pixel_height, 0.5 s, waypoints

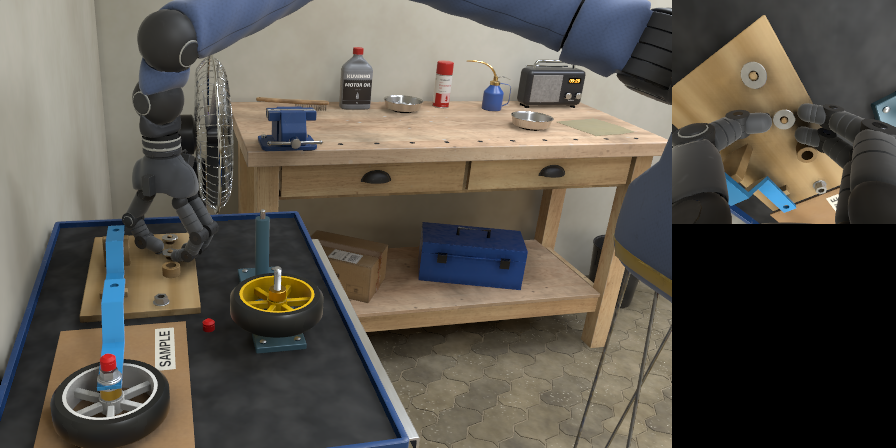R -253 512 1015, 2 100 0, 93 -2 -36, 28, tips 0 -26 158, 15 25 160, -15 24 160. Camera 531, 2 40 92, 100 -5 0

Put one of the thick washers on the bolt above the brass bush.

R169253019500500500491t500504500i500495500m500495500
